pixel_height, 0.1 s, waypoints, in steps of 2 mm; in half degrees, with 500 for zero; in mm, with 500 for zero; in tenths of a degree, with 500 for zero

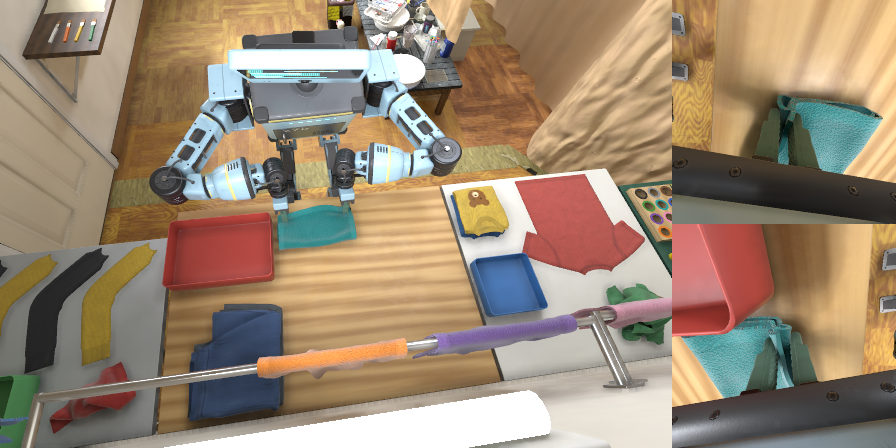R -165 1038 527, 5 96 -28, -15 28 95, 15. L 55 1036 564, 4 96 -28, 16 -28 -95, 11. Base. Camera 1835, 2 90 43, 100 -2 0

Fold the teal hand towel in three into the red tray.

R284216398500500500496 L344208398501500500503
